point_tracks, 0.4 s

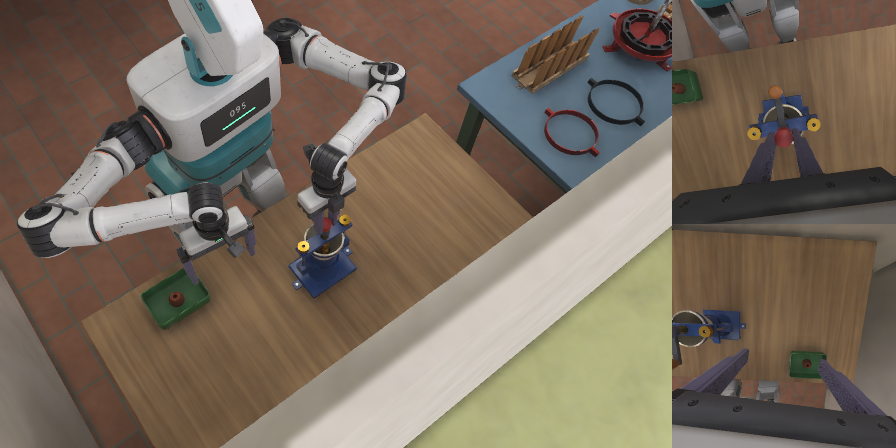R -252 87 1374, -4 49 87, -85 44 -29, 128. L -25 0 1487, -4 49 87, 80 -51 32, 31. Base. Camera 1546, 4 -49 -87
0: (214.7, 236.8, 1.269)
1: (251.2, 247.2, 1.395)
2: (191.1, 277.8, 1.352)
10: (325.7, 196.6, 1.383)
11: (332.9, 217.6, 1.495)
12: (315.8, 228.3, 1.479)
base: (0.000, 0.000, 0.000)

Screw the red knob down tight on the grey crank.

0: (214.8, 236.6, 1.269)
1: (251.2, 247.0, 1.395)
2: (191.1, 277.6, 1.352)
10: (325.9, 195.9, 1.383)
11: (335.6, 215.5, 1.498)
12: (313.3, 229.2, 1.476)
